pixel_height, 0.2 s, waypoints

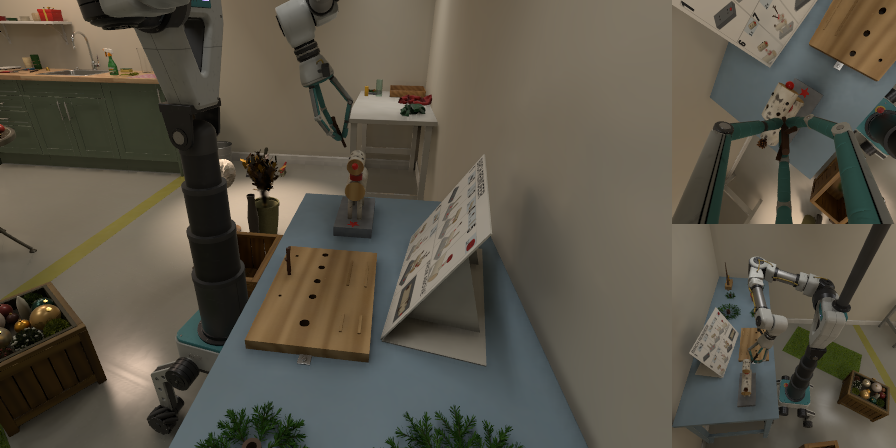R 14 252 992, 38 92 1, -92 38 14, 5, tips 0 -8 199, 8 5 199, -9 5 199. Base. Camera 511, 0 46 89, 100 -1 0

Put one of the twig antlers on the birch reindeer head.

R342134258501500498495t500505499i493496497m505497498 B500500500
